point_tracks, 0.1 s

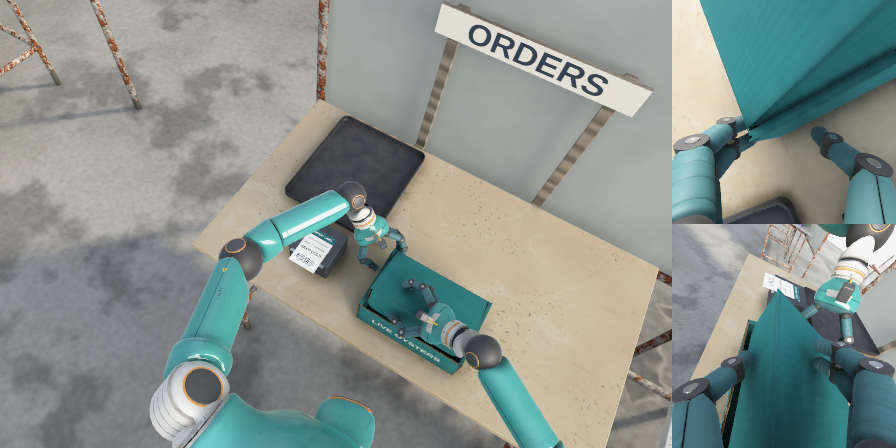R 155 183 1164, -60 -32 74, 47 -88 0, 65, tips 0 -42 145, 12 39 146, -12 40 146. L 134 90 1308, 42 66 62, -84 54 1, 61, tips 0 39 146, 12 -40 146, -12 -38 146. Base. Camera 2031, 5 -50 -86
0: (439.2, 324.8, 1.075)
1: (392.4, 316.6, 1.164)
2: (409.4, 284.9, 1.164)
3: (0.000, -0.042, 0.145)
4: (0.012, 0.039, 0.146)
5: (-0.012, 0.040, 0.146)
10: (368.6, 227.4, 1.234)
11: (373.0, 265.2, 1.309)
12: (398.7, 248.9, 1.308)
13: (0.000, 0.039, 0.146)
14: (0.012, -0.040, 0.146)
15: (-0.012, -0.038, 0.146)
base: (0.000, 0.000, 0.000)

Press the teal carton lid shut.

0: (437.3, 328.2, 1.081)
1: (390.5, 320.6, 1.167)
2: (406.9, 290.3, 1.172)
3: (0.000, -0.039, 0.146)
4: (0.012, 0.040, 0.146)
5: (-0.012, 0.039, 0.146)
10: (367.7, 223.9, 1.229)
11: (374.8, 260.3, 1.304)
12: (395.1, 247.7, 1.304)
13: (0.000, 0.027, 0.146)
14: (0.012, -0.038, 0.146)
15: (-0.012, -0.026, 0.147)
